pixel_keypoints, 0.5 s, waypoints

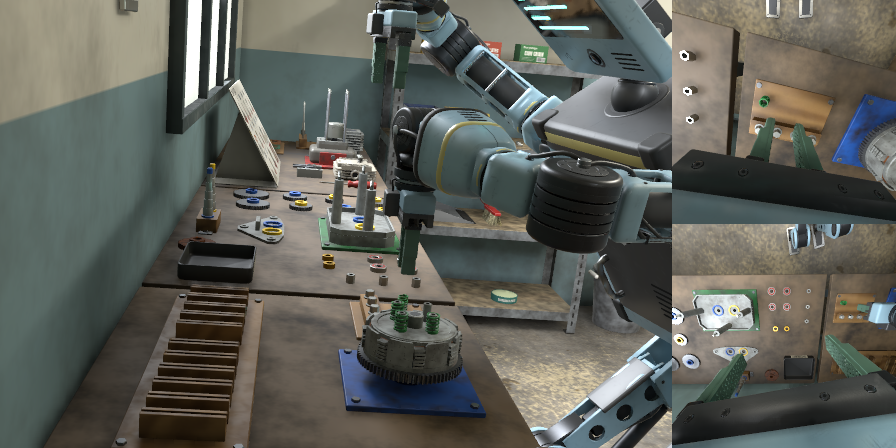R 95 -264 1418, -8 97 24, 27 25 -93, 110. L 110 61 1214, -9 96 25, 5 25 -97, 26. Base. Camera 434, 8 -97 -24

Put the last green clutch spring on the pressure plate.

R557182500 L576480540569595540566580539
